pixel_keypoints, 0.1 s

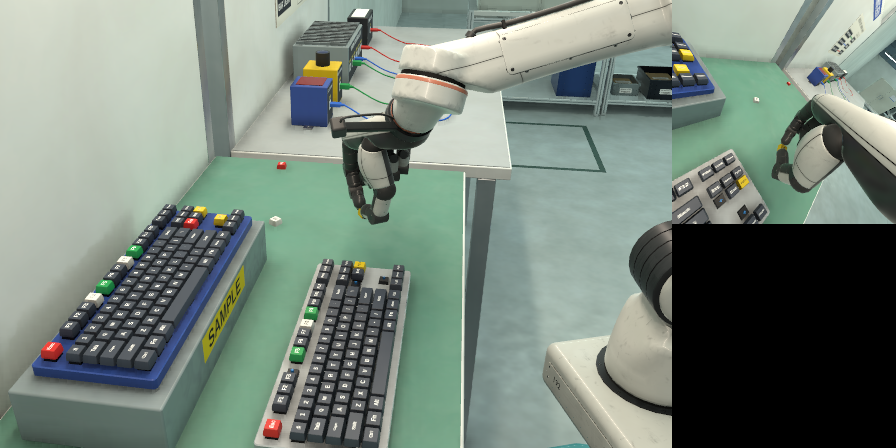R 44 -17 1058, -3 85 53, -32 -51 80, 2, tips 25 48 155, 26 80 157, 9 64 89, -14 61 80, -31 59 73. Camera 564, 0 -88 -47

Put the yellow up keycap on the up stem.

R536399466535513468534503466t501507497i501493497m500500500r500500500l501499500
